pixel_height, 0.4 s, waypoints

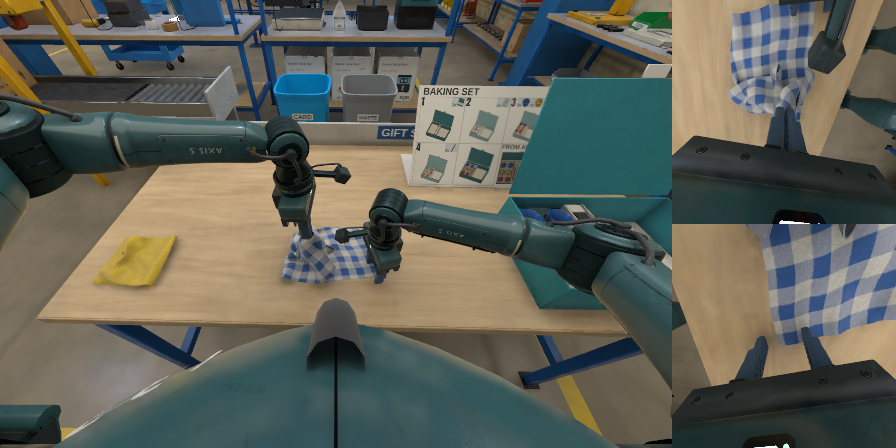R 95 534 321, -1 100 0, -24 0 97, 48. L -64 413 346, 6 100 -1, -8 0 -100, 2. Base. Head 0 49. Camera 552, 0 75 66, 100 0 0

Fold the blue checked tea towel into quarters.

R374269013 L306229138500500500498 B500500500 E501500
